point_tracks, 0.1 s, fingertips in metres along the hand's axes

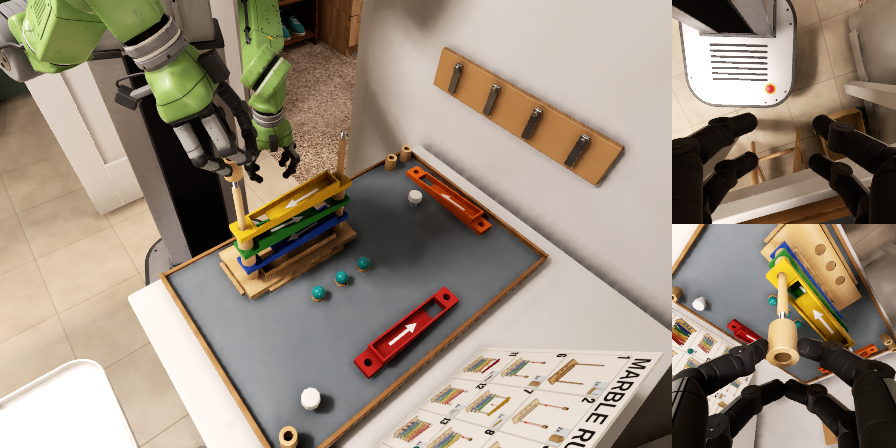R -130 -92 557, 37 61 70, 3 -76 65, 19, tips 18 -18 146, 18 18 146, -18 6 142, -18 -7 142. L -148 -123 947, -9 58 81, 95 -20 25, 44, tips 18 30 147, 18 -30 147, -18 -30 147, -18 30 146. Base. Camera 1446, 6 -65 -76
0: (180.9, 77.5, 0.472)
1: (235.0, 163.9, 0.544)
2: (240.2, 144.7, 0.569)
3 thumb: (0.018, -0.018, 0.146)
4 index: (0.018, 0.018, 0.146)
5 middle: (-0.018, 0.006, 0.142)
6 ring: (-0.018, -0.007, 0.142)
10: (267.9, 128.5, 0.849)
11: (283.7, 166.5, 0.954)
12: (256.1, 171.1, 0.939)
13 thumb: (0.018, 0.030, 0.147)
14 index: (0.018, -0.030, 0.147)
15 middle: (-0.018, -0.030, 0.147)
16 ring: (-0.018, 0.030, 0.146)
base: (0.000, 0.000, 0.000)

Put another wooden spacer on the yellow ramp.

0: (182.5, 81.8, 0.477)
1: (237.0, 163.0, 0.554)
2: (240.1, 151.2, 0.569)
3 thumb: (0.018, -0.006, 0.142)
4 index: (0.018, 0.001, 0.140)
5 middle: (-0.018, 0.003, 0.141)
6 ring: (-0.018, -0.003, 0.141)
10: (267.9, 128.6, 0.849)
11: (283.6, 166.5, 0.954)
12: (256.1, 171.1, 0.939)
13 thumb: (0.018, 0.030, 0.146)
